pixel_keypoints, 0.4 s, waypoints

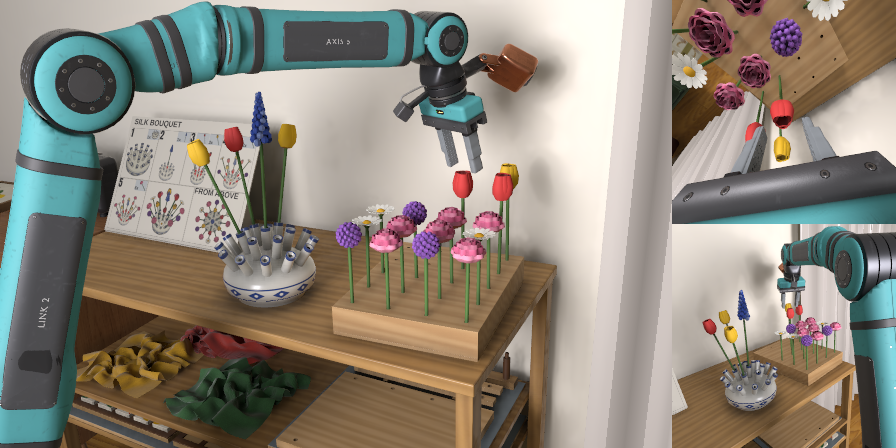R 223 -109 1203, 29 83 47, -55 -25 80, 50. Base. Camera 570, -6 -94 -34

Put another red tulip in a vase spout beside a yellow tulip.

R611353513640450513612437513 B500500500
